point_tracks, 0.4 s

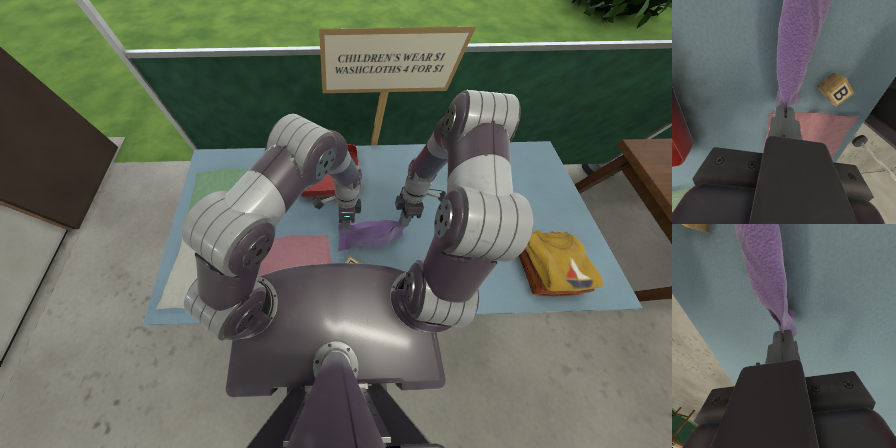R 239 -9 811, 1 62 79, -3 -79 62, 3. L 32 1 806, 0 59 81, 2 81 -59, 2. Base. Camera 841, 0 -42 -91
0: (411.9, 196.0, 0.717)
1: (403.9, 222.9, 0.804)
2: (402.5, 217.8, 0.818)
10: (345.3, 200.4, 0.709)
11: (344.3, 226.0, 0.799)
12: (344.0, 220.8, 0.812)
base: (0.000, 0.000, 0.000)

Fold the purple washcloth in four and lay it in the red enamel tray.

0: (406.0, 190.4, 0.769)
1: (399.8, 217.9, 0.850)
2: (398.4, 213.2, 0.866)
10: (344.0, 195.0, 0.760)
11: (343.5, 220.8, 0.846)
12: (343.3, 216.7, 0.859)
